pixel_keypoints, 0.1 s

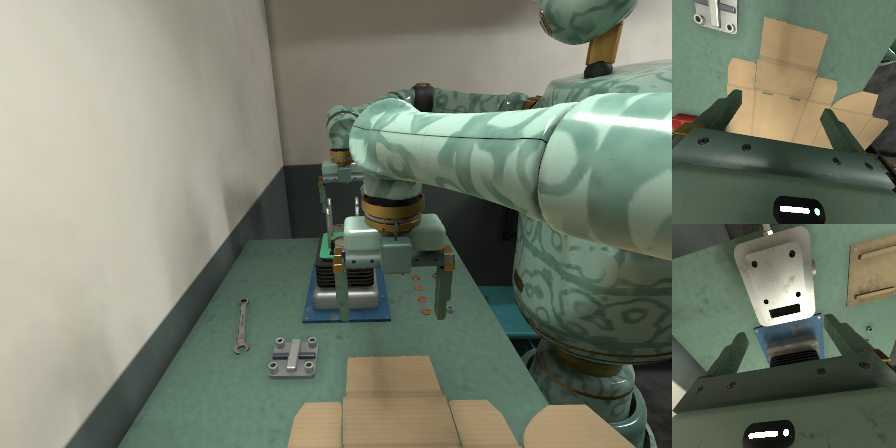R 29 -45 923, 7 93 37, 100 -4 -7, 106. L 72 108 450, 6 92 39, 100 -3 -6, 110. Base. Camera 458, -6 -92 -38

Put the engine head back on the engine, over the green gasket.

R508420545488485543534482543 L555496499 B500500500
